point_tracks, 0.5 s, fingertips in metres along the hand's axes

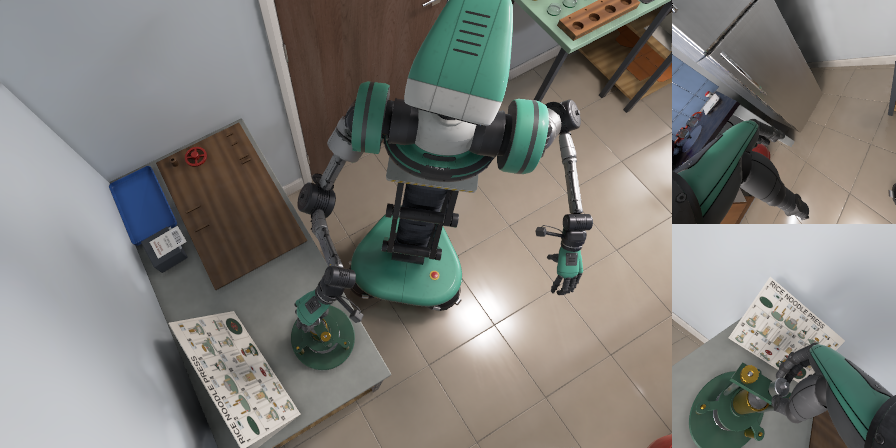R -60 276 1315, 4 39 92, -83 53 -18, 22, tips 14 28 124, 24 64 125, 7 64 125, -10 43 56, -22 42 51. L 710 165 1506, 5 37 93, 1 -93 37, 96, tips 15 12 123, 21 -101 126, 4 -106 126, -13 -107 122, -28 -104 102. Base. Camera 1609, -5 -39 -92
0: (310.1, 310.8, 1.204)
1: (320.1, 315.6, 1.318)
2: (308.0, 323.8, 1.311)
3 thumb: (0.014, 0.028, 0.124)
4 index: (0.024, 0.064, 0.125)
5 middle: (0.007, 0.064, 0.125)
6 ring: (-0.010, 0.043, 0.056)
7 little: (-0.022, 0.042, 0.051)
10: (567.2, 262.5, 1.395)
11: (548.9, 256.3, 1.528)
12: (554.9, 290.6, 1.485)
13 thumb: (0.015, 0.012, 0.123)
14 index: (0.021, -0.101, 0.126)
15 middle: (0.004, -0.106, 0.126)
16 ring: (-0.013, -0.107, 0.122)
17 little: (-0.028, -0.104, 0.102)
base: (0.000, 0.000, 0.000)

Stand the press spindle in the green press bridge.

0: (310.0, 310.7, 1.203)
1: (315.8, 310.6, 1.323)
2: (312.4, 328.6, 1.304)
3 thumb: (0.014, 0.021, 0.124)
4 index: (0.024, 0.070, 0.126)
5 middle: (0.007, 0.071, 0.126)
6 ring: (-0.010, 0.042, 0.057)
7 little: (-0.021, 0.042, 0.051)
10: (567.1, 262.5, 1.395)
11: (548.8, 256.3, 1.528)
12: (554.8, 290.7, 1.485)
14 index: (0.021, -0.105, 0.125)
